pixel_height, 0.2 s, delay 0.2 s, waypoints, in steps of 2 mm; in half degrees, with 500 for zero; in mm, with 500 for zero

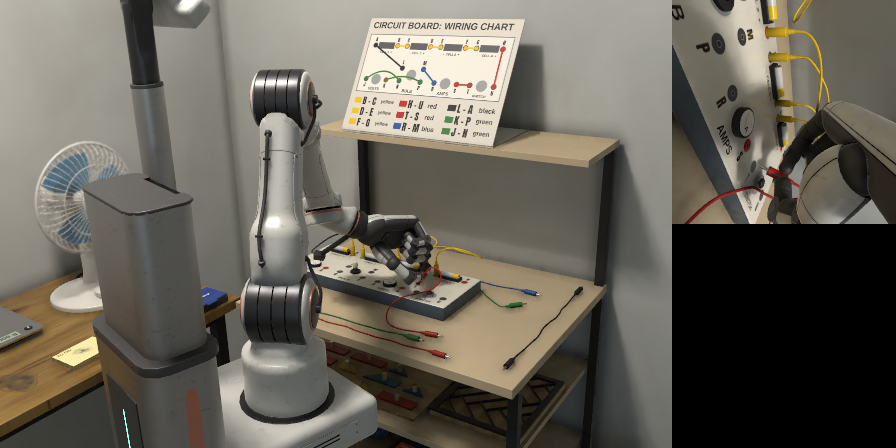R 175 697 1541, 64 64 -43, 56 0 83, 0, tips 24 52 154, 27 78 157, 9 64 89, -14 61 80, -31 59 73. Camera 1519, -2 34 94, 100 5 0

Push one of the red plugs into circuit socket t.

R424280408500500500501t501507497i501491496m500500500r500500500l501500500
